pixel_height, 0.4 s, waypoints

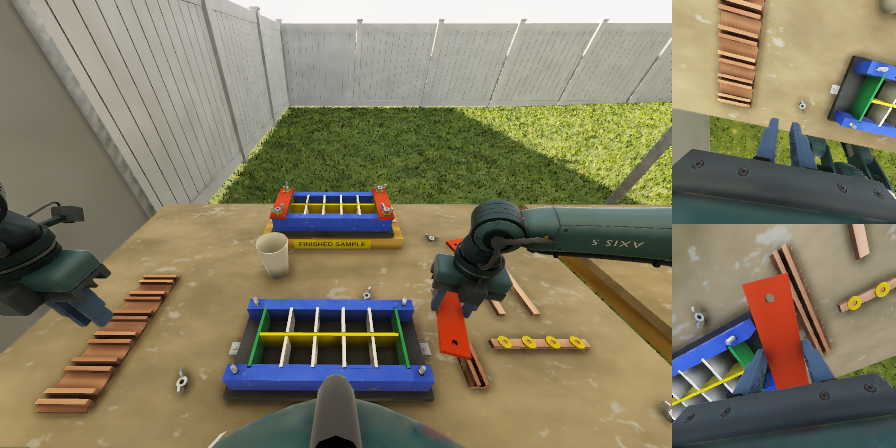R 230 409 253, 0 100 0, 97 0 -25, 48. L -369 320 182, 0 100 0, 100 0 -1, 17. Base. Head 0 38. Camera 535, 0 62 79, 100 0 0

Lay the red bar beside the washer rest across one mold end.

R433322121500473501490 L092316214500500500500 B500500500
